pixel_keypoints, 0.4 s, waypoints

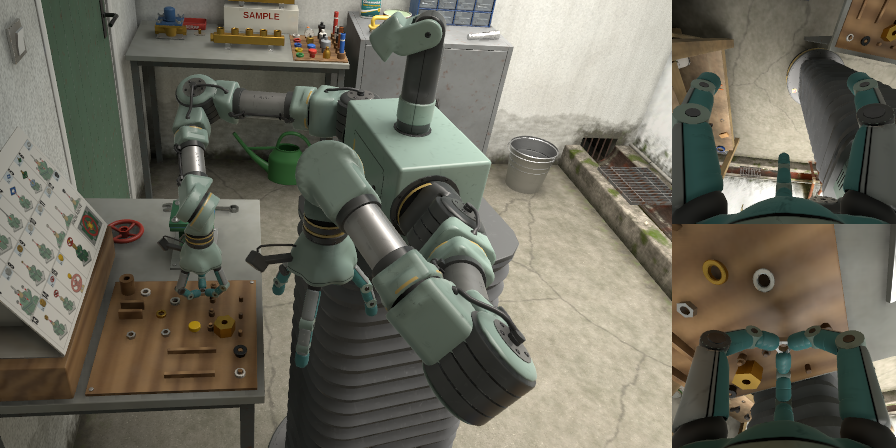R -303 159 1361, -8 81 57, 73 -34 59, 12, tips 0 -15 131, 12 7 132, -12 6 131. L -27 132 858, -9 81 57, -73 -45 52, 142, tips 0 82 147, 71 -41 147, -71 -41 147. Base. Camera 967, 9 -81 -57

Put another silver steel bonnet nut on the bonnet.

R337446526336513527344510521t500506496i491495494m509495494 L487536501443592501522681501 B500500500
